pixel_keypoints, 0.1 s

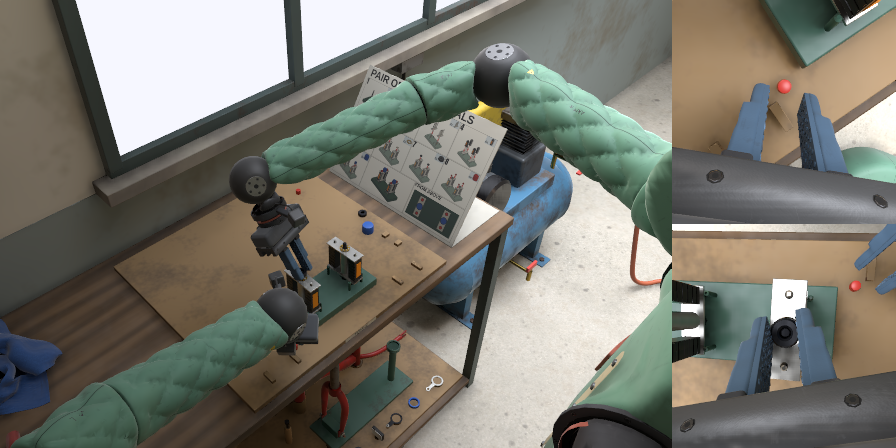R -68 90 1260, 40 82 41, -52 57 -63, 19. L -85 223 1237, 2 36 93, 100 1 -3, 24. Camera 1050, -1 -75 -66

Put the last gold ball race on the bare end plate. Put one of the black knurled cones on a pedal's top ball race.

R438492501467562497462571506 L449650500467670500444669500
